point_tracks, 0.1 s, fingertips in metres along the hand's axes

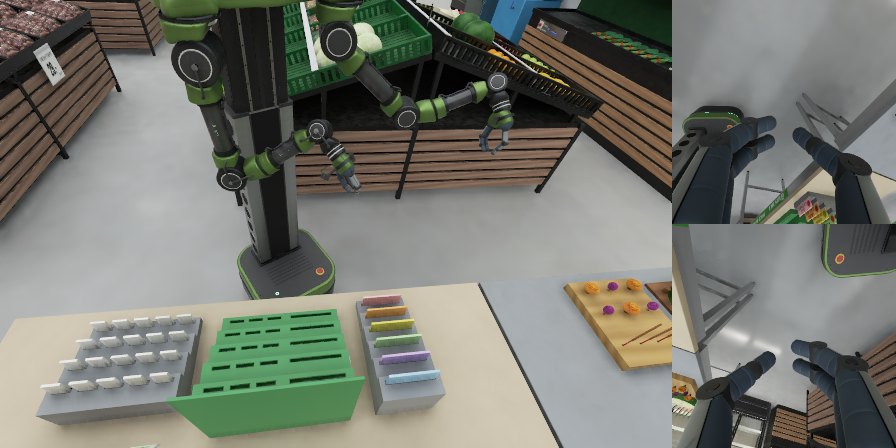R 61 -124 1121, 33 63 70, -54 -48 69, 17, tips 0 -18 145, 12 16 146, -12 16 146. L 614 -298 1255, -9 83 55, 56 50 -66, 18, tips 0 18 146, 12 -17 146, -12 -17 146. Base. Camera 1730, 5 -69 -72
0: (341.5, 162.4, 1.037)
1: (355.2, 190.3, 1.109)
2: (349.3, 186.1, 1.134)
3 thumb: (0.000, -0.018, 0.145)
4 index: (0.012, 0.016, 0.146)
5 middle: (-0.012, 0.016, 0.146)
10: (500.5, 117.8, 1.189)
11: (493.2, 149.9, 1.243)
12: (484.8, 146.6, 1.267)
13 thumb: (0.000, 0.018, 0.146)
14 index: (0.012, -0.017, 0.146)
15 middle: (-0.012, -0.017, 0.146)
base: (0.000, 0.000, 0.000)

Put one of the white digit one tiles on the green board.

0: (343.5, 161.7, 1.041)
1: (354.2, 190.4, 1.115)
2: (348.1, 185.9, 1.139)
3 thumb: (0.000, -0.018, 0.146)
4 index: (0.012, 0.017, 0.147)
5 middle: (-0.012, 0.017, 0.147)
10: (500.5, 116.2, 1.192)
11: (493.6, 148.4, 1.244)
12: (484.8, 145.3, 1.269)
13 thumb: (0.000, 0.019, 0.146)
14 index: (0.012, -0.017, 0.147)
15 middle: (-0.012, -0.017, 0.147)
